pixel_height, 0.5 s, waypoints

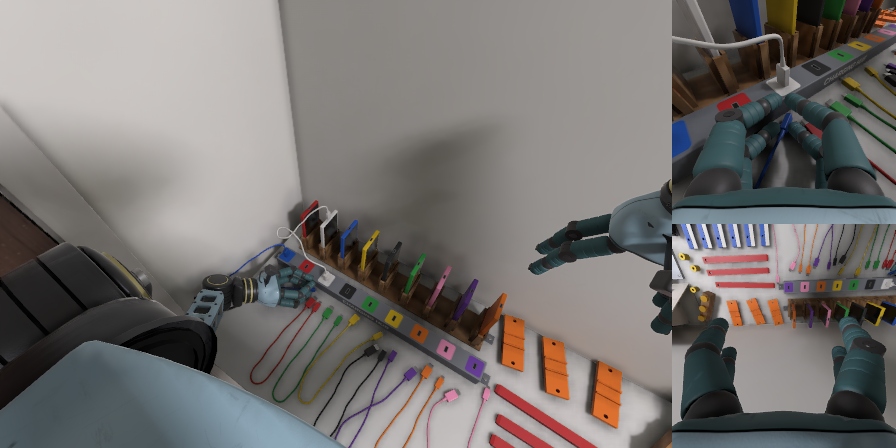R 319 344 189, 0 100 0, -82 0 57, 112, tips 19 -66 131, 19 66 131, -19 66 131, -19 -66 131. L -76 744 398, 89 36 28, 30 0 -95, 2, tips 19 8 132, 19 -10 131, -19 -12 132, -19 12 132. Base. Camera 771, 0 78 63, 100 0 0

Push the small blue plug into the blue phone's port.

R599281427500500500500 L306285027500500500498t500495498i500506497m500508497r500492497 B500500500
